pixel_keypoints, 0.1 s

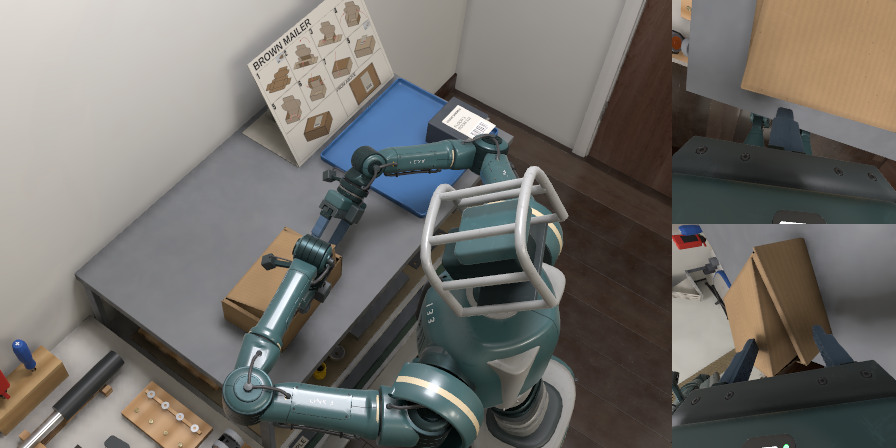R -30 43 1923, -49 86 17, 49 10 87, 77. L -66 171 1796, -10 55 83, 48 -70 53, 0. Base. Camera 1666, 2 -60 -80

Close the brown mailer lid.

R517468503479530505496535503 L469578486466612489460621489 B500500500
